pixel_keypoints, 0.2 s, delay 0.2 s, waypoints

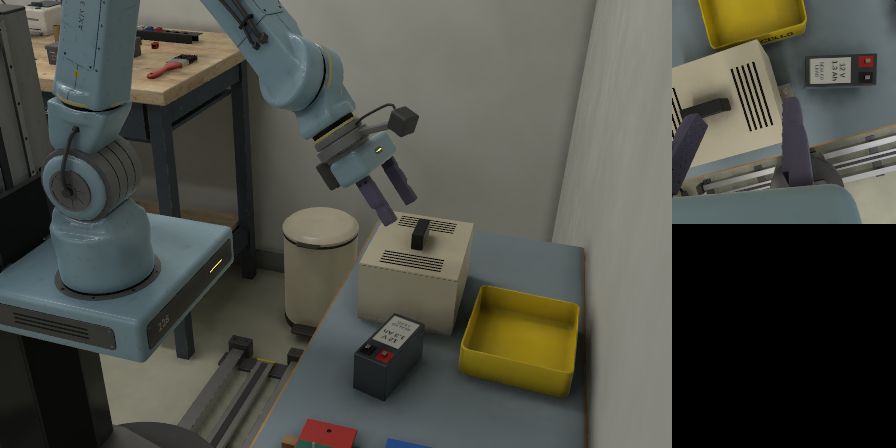R 63 -13 820, 54 84 9, -41 36 -84, 66. Camera 544, 1 -88 -47

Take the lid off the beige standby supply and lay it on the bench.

R533353523597459516570496524
